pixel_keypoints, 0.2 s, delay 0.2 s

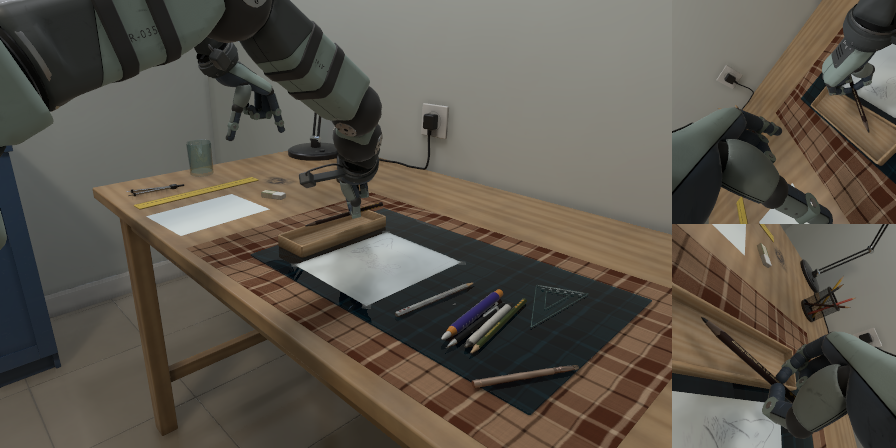R 33 -18 905, 14 86 49, -11 -48 87, 0, tips 15 30 90, 16 45 92, 5 38 54, -8 36 48. L -133 -157 862, 1 93 37, -77 24 -60, 61, tips 13 11 103, 13 -89 104, 5 -36 63, -9 -34 56. Camera 376, -1 -93 -37

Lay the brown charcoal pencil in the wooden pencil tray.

R499390519510484524506477522t501504498i501495498m500500500r500500500 L416249500399365498441356502t500500500i500500500m500500500r500500500
